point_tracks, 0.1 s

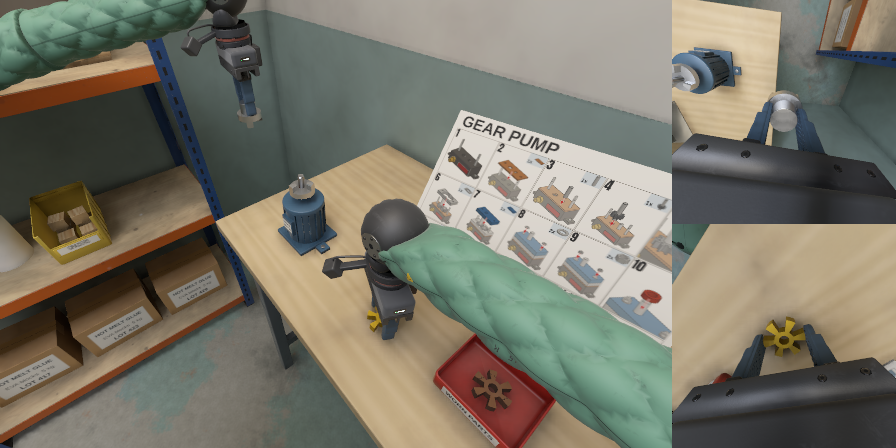R 82 163 562, 2 73 68, -18 -67 72, 54. L -193 -257 696, 2 73 68, -51 -58 63, 33. Camera 520, -2 -73 -68
0: (387.7, 273.0, 0.480)
1: (388.0, 335.0, 0.535)
2: (375.9, 298.0, 0.589)
10: (233.2, 43.3, 0.614)
11: (242.4, 100.6, 0.713)
12: (250.6, 109.0, 0.679)

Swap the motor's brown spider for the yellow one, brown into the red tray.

0: (388.0, 270.0, 0.476)
1: (387.7, 331.1, 0.533)
2: (376.4, 297.1, 0.583)
10: (233.1, 43.1, 0.613)
11: (244.8, 102.9, 0.702)
12: (247.9, 106.1, 0.689)
